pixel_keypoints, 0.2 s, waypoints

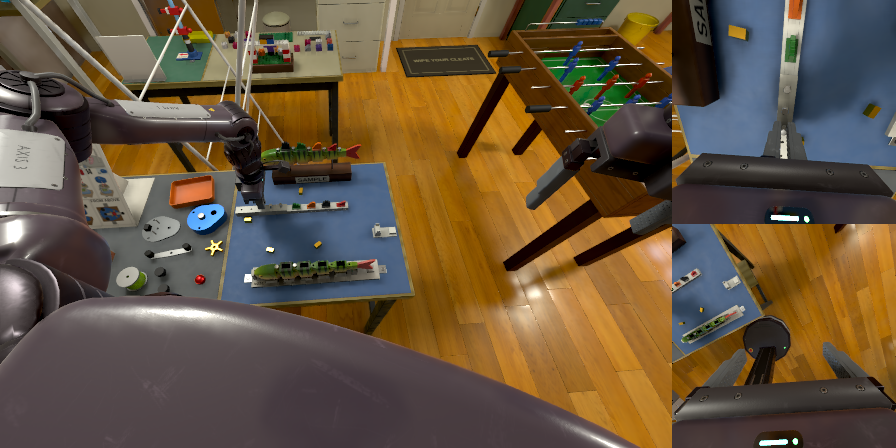R 309 -17 325, 0 52 86, 95 26 -16, 110. L -223 -62 796, -3 52 85, 7 85 -52, 8. Base. Head 18 59. Camera 1499, 0 -51 -86

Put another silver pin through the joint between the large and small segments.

R861358499693459499810498500 L413418463423464471423456466 B500500500
